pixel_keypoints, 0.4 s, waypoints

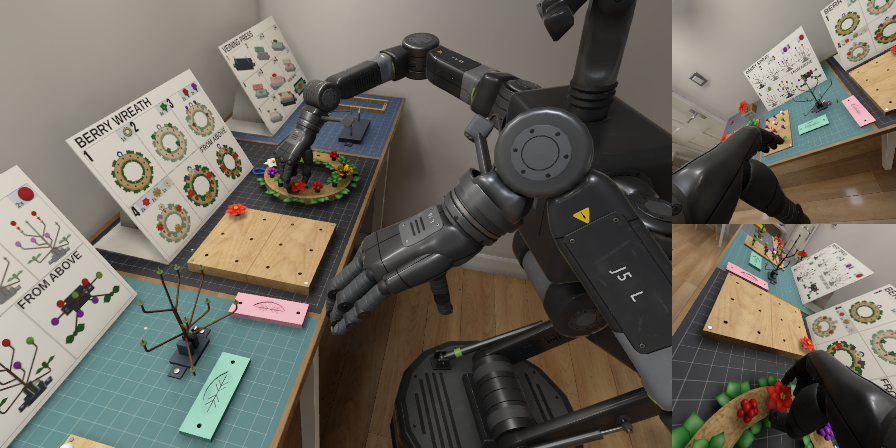R -97 -99 1095, -2 80 61, -68 44 -59, 21, tips 15 21 124, 15 72 126, 6 44 71, -10 40 64, -21 39 57. L 61 90 482, -2 80 60, 100 -1 4, 96, tips 15 12 123, 21 -106 124, 4 -106 125, -13 -107 122, -28 -104 102. Base. Camera 633, 2 -80 -61

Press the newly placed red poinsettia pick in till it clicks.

R458374500465436498455443502t500500499i500501500m500500500r500500501l500500500 L566490500 B500500500
